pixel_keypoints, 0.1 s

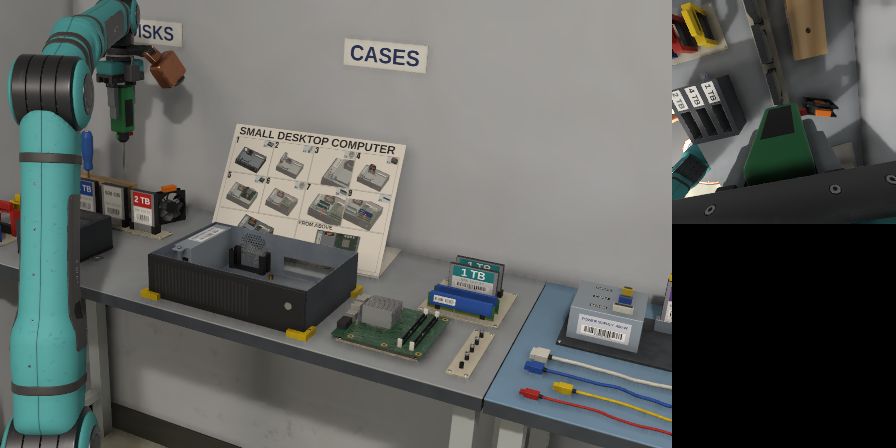R -506 -265 1766, -5 95 32, 45 -26 85, 42. Base. Camera 1430, 5 -94 -32

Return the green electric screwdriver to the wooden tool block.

R277251541271327543286322537 B500500500
